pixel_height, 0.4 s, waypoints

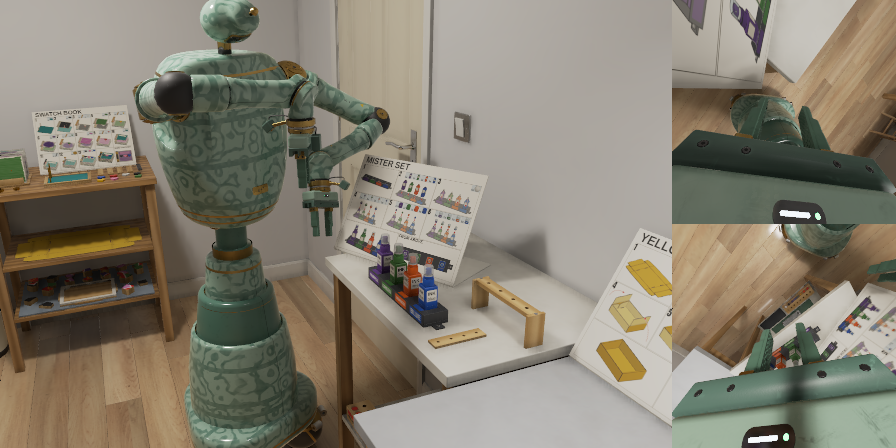R -89 401 1466, 1 100 0, 11 0 99, 33. L -57 634 1733, 4 92 -38, -66 -27 -70, 44. Base. Camera 691, -1 33 94, 100 3 0

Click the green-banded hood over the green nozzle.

R303180290500500500500 L327226059454495477500 B500500500
